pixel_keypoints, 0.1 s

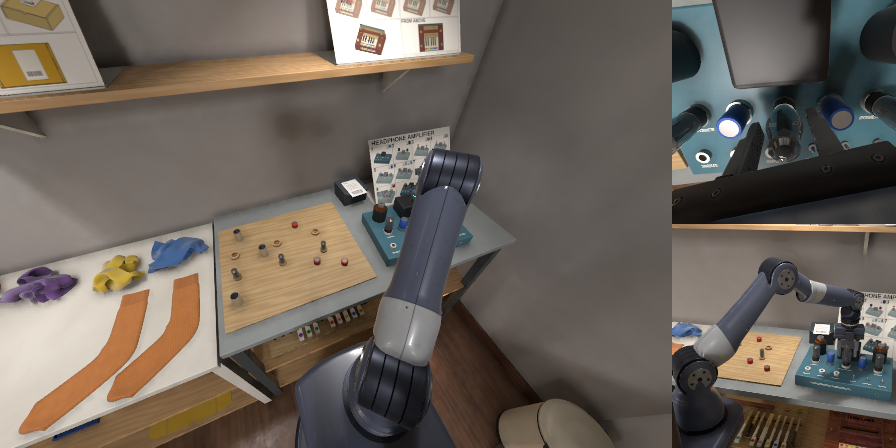R 320 -39 876, 0 70 72, 87 -35 34, 51. Base. Camera 1567, 0 -70 -72

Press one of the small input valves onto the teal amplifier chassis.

R594434468577478471592469472 B500500500
